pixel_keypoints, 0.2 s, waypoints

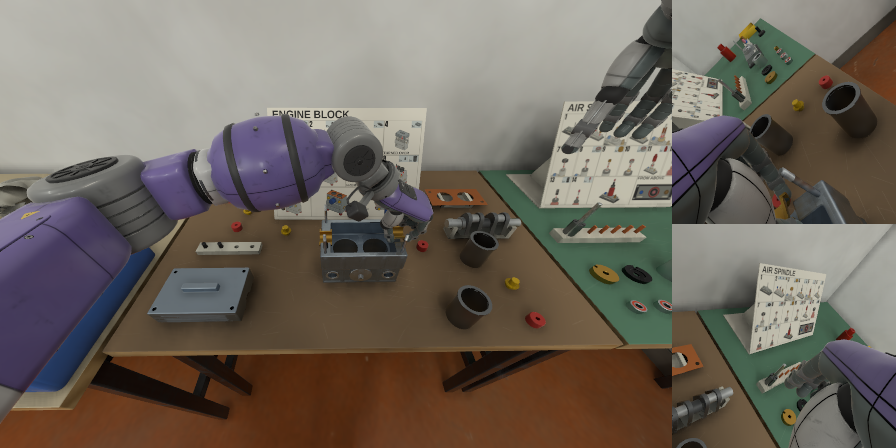R 335 -116 289, 0 71 71, 87 -35 35, 96, tips 15 -12 123, 21 106 124, 4 106 125, -13 107 122. L 129 26 450, 1 61 79, -100 2 0, 10, tips 15 -30 124, 15 -64 125, 7 -45 62, -10 -43 56. Base. Head 0 45. Camera 1265, 0 -71 -71

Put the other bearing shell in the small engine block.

R859169500t500500500i500500500m500500500r500500500 L578461514557522511567522511t504465483i507535482m500500501r500500500 E500500
